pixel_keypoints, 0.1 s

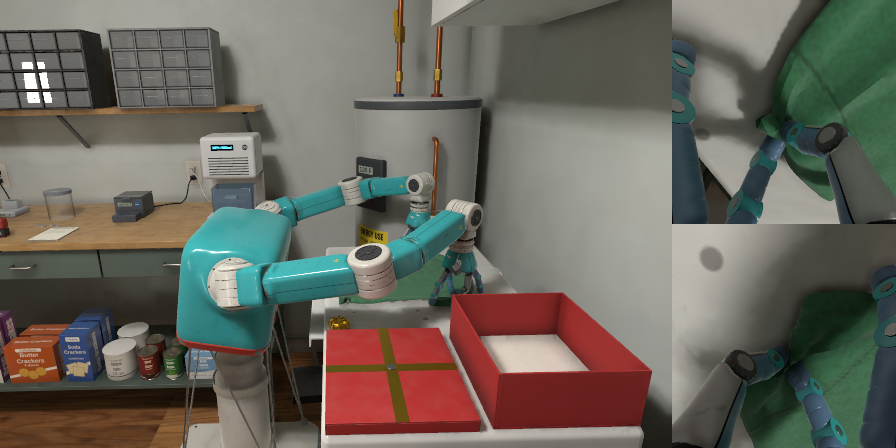R 309 182 1140, 1 96 29, -42 -26 87, 0, tips 0 -3 123, 77 0 121, 0 9 122, -75 0 122. L 273 77 1478, 2 96 29, 42 25 -87, 0, tips 0 5 123, 77 0 121, 0 -7 125, -78 0 121. Base. Camera 529, -2 -96 -29

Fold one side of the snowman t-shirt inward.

R626539497625609494619603500t500535464i499500500m500457450r500500500 L585481499586536499582532499t500465465i500500500m500545439r503500501 B500500500
